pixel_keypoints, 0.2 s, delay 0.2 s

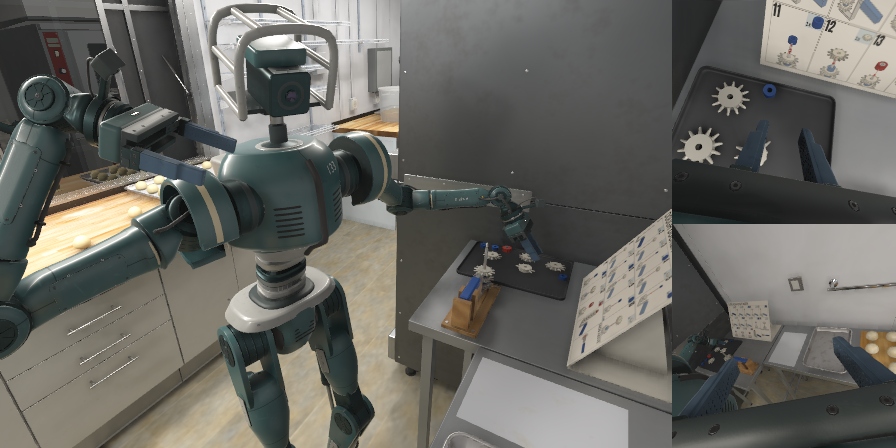R -165 -88 519, 95 32 8, -9 49 -87, 110. L 606 90 1176, 53 85 0, -56 35 -75, 36. Base. Camera 677, -5 -91 -41

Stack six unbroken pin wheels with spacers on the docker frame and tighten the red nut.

R288356500 L703506489725562492725549494 B500500500
